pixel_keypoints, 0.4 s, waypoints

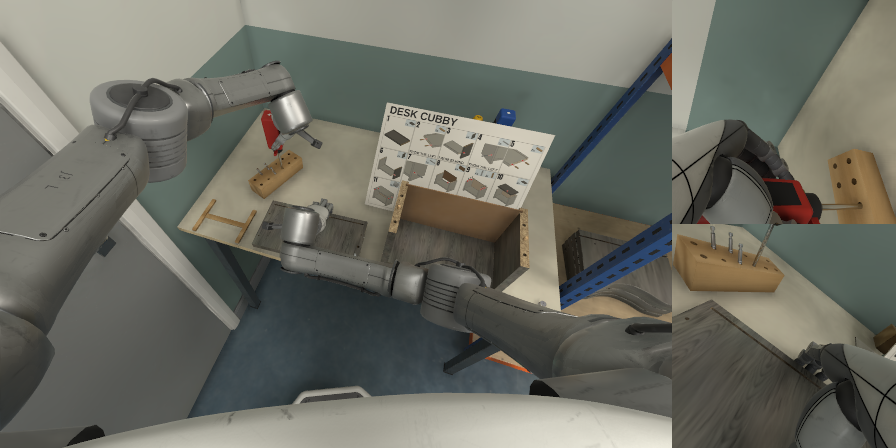R -67 31 903, -1 58 81, 26 -78 56, 104, tips 6 -37 116, 25 137 118, 6 136 118, -12 136 116. L -166 -243 895, -50 38 77, -18 83 -53, 35, tips 14 -24 134, 24 -75 135, 6 -75 135, -12 -75 131. Base. Head -5 56. Camera 1574, 0 -56 -83

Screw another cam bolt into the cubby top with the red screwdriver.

R474478501470542503482490501t498508505i500499500m500499500r500499501 L451304440433358450438344442t507450477i499531488m500513496r500508498
